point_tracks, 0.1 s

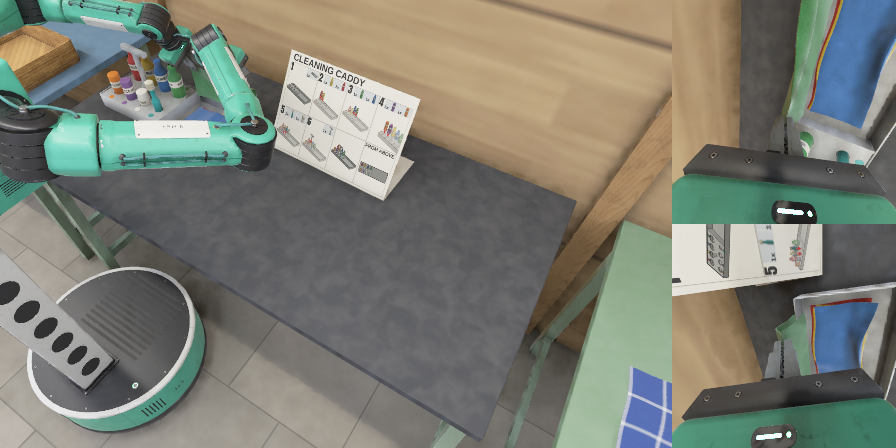R -274 -413 1358, 24 24 94, -47 88 -11, 2. L -441 -495 1423, 24 25 94, -48 87 -11, 2. Base. Camera 1008, 0 -61 -79
0: (224.5, 61.5, 1.245)
1: (245.2, 81.4, 1.359)
2: (241.5, 87.8, 1.356)
10: (172.0, 40.9, 1.310)
11: (192.2, 67.8, 1.422)
12: (195.8, 61.9, 1.424)
base: (0.000, 0.000, 0.000)

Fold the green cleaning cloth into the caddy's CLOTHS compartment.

0: (224.6, 61.9, 1.245)
1: (245.0, 82.1, 1.359)
2: (241.8, 87.8, 1.357)
10: (172.1, 41.6, 1.312)
11: (192.5, 68.0, 1.424)
12: (195.7, 62.6, 1.426)
